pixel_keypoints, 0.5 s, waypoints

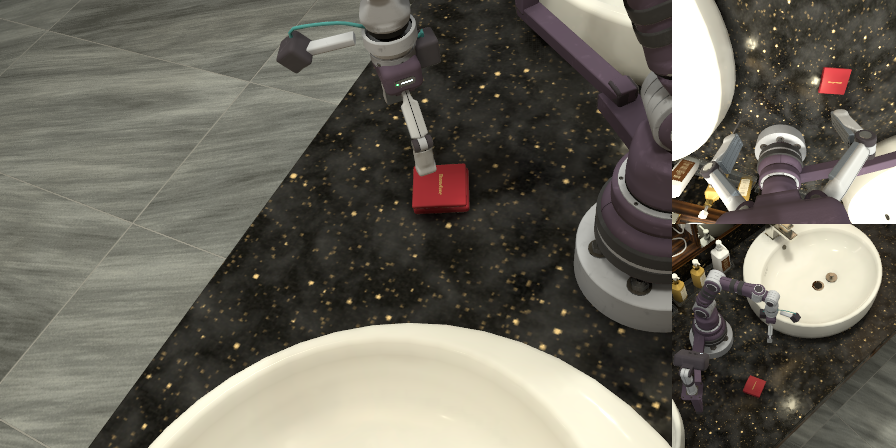R 70 -85 750, 21 61 76, -24 -72 65, 92. Camera 780, -18 -62 -77

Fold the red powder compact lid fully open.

R538297786587447752586348729
